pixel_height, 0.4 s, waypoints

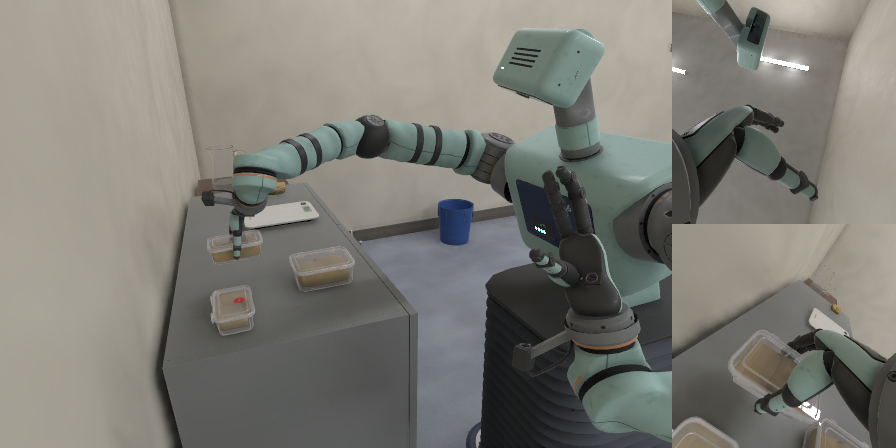R -230 346 802, -22 97 -7, -27 1 96, 69, tips 13 -2 104, 18 80 106, 4 79 105. L 200 155 392, -61 -77 -20, -43 53 -73, 81, tips 13 10 103, 18 -89 104, 3 -90 105. Camera 443, -2 36 93, 100 6 0

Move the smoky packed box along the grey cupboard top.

R225262050500500501486t501507501i500494501m500499500 L546214288500500500500t500500500i500500500m500500500
